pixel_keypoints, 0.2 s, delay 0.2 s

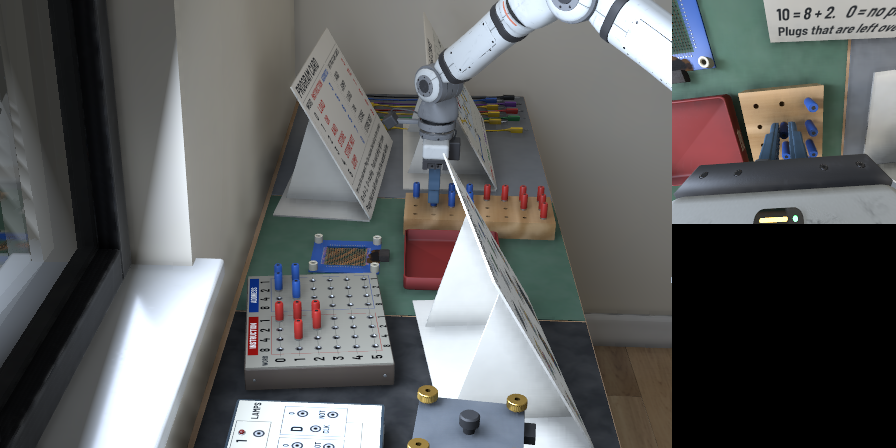R 186 -56 2032, 0 90 43, 10 -43 90, 12. Base. Camera 880, 0 -90 -43

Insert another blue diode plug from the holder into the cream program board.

R600348495597440497597434492
